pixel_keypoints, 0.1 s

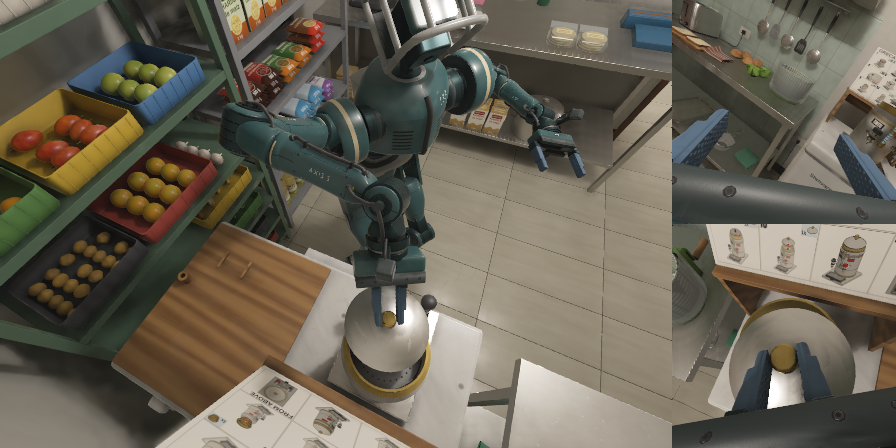R 93 161 520, 7 95 31, -100 8 -1, 27. L 626 -151 829, -3 88 -47, -98 -12 -16, 110. Base. Camera 863, -6 -53 -84

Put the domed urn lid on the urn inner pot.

R551546496558639495547641496 L710370500
